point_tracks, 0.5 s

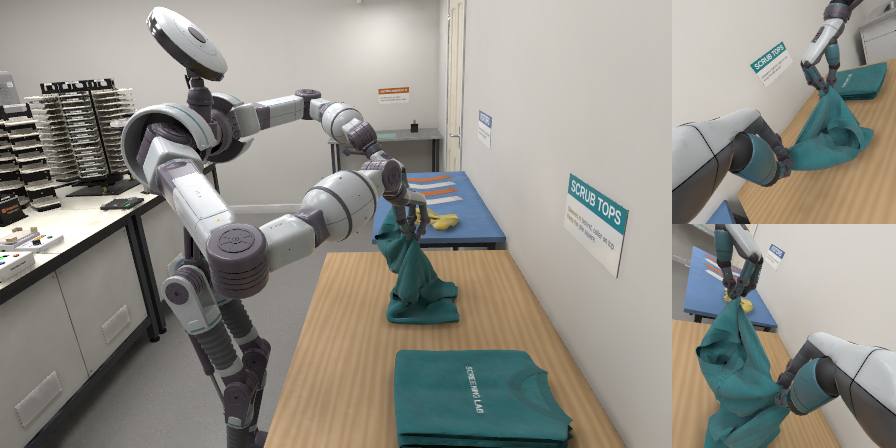R 223 27 1295, 16 90 41, 75 -39 54, 0, tips 21 48 154, 31 64 155, 4 59 153. L 203 -91 1545, 17 95 25, -73 -4 68, 0, tips 21 -55 152, 31 -63 155, 3 -62 156. Base. Camera 763, -7 -94 -35
0: (407.2, 194.3, 1.245)
1: (408.8, 233.4, 1.290)
2: (413.3, 230.7, 1.300)
3: (0.021, 0.048, 0.154)
4: (0.031, 0.064, 0.155)
5: (0.004, 0.059, 0.153)
10: (388.2, 163.1, 1.515)
11: (390.8, 196.9, 1.551)
12: (395.5, 196.9, 1.538)
13: (0.021, -0.055, 0.152)
14: (0.031, -0.063, 0.155)
15: (0.003, -0.062, 0.156)
base: (0.000, 0.000, 0.000)

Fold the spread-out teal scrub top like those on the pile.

0: (401.4, 171.7, 1.168)
1: (406.4, 213.2, 1.216)
2: (412.1, 210.2, 1.223)
3: (0.026, 0.086, 0.135)
4: (0.028, 0.037, 0.142)
5: (0.007, 0.050, 0.148)
10: (391.8, 143.6, 1.497)
11: (396.6, 178.3, 1.529)
12: (401.5, 177.6, 1.516)
13: (0.027, -0.089, 0.135)
14: (0.028, -0.040, 0.143)
15: (0.007, -0.048, 0.148)
